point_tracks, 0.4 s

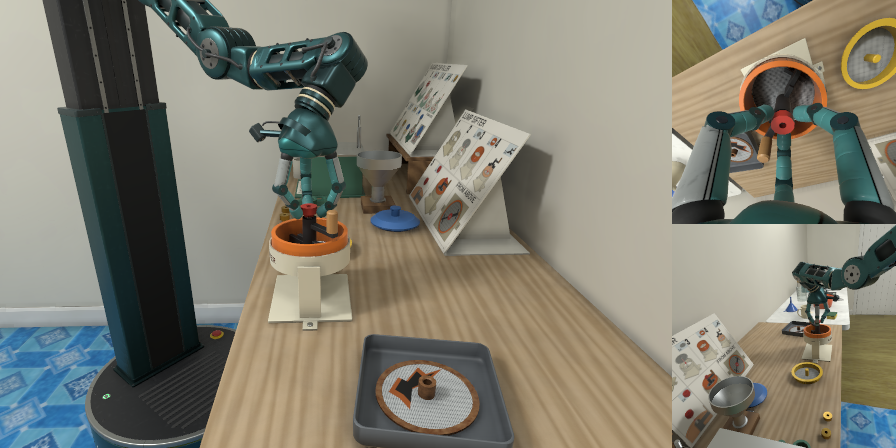R -45 -28 728, 0 93 37, 78 -23 58, 28, tips 0 -23 152, 19 11 151, -19 11 152. Base. Camera 412, 0 -93 -36
0: (306.5, 134.8, 0.684)
1: (296.5, 209.5, 0.714)
2: (319.6, 203.6, 0.742)
3: (0.000, -0.023, 0.152)
4: (0.019, 0.011, 0.151)
5: (-0.019, 0.011, 0.152)
base: (0.000, 0.000, 0.000)

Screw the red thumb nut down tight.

0: (306.1, 135.0, 0.684)
1: (305.7, 212.6, 0.701)
2: (309.6, 201.2, 0.754)
3: (0.000, -0.027, 0.152)
4: (0.023, 0.014, 0.152)
5: (-0.023, 0.013, 0.153)
